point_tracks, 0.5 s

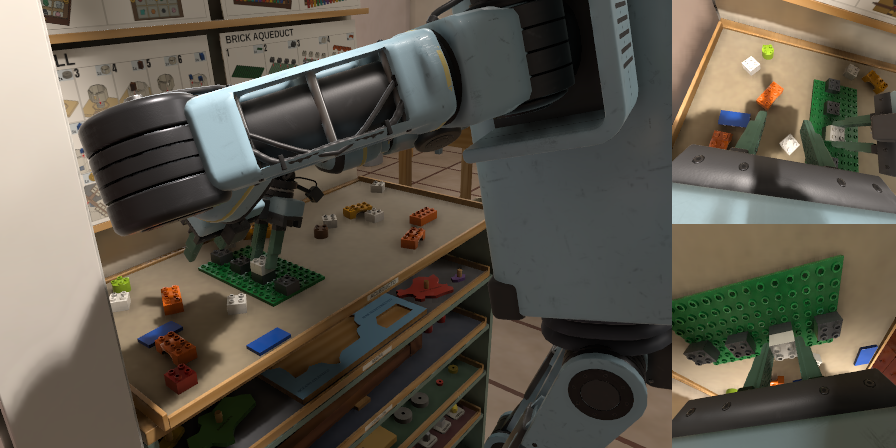R -132 65 1028, -19 97 12, 73 23 -64, 31. L -208 36 901, -43 56 71, 68 -31 66, 47. Base. Camera 1305, -5 -92 -38
0: (274.6, 194.4, 1.013)
1: (254.0, 254.9, 1.044)
2: (271.9, 262.3, 1.012)
10: (227.4, 202.2, 0.815)
11: (222.5, 238.8, 0.923)
12: (187.3, 253.0, 0.878)
base: (0.000, 0.000, 0.000)

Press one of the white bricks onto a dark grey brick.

0: (275.0, 195.2, 1.015)
1: (251.7, 254.5, 1.051)
2: (275.3, 264.2, 1.009)
10: (226.6, 202.7, 0.816)
11: (222.0, 239.2, 0.923)
12: (186.8, 253.5, 0.879)
